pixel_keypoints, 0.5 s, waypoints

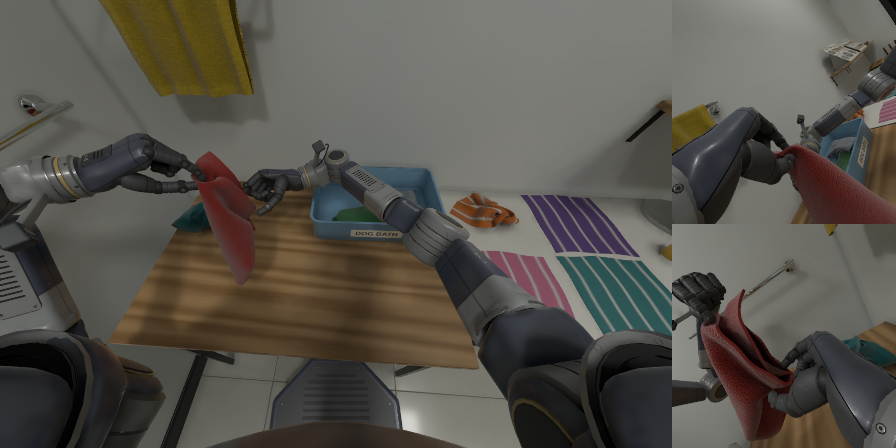R -198 -44 530, -51 81 -30, -86 -48 16, 23, tips 15 20 124, 15 73 125, 6 43 74, -10 40 66, -22 39 60. L -249 -78 399, 59 16 79, -62 72 32, 0, tips 17 -39 123, 16 -57 124, 6 -45 62, -10 -43 56, -22 -42 51. Base. Head 0 52. Camera 614, 0 -61 -79

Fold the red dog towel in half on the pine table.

R445416497422477497410466495t500500500i500499500m500500500r500500501l501500500 L265393500t499493497i501509497m500501501r500500500l501501500 B500500500
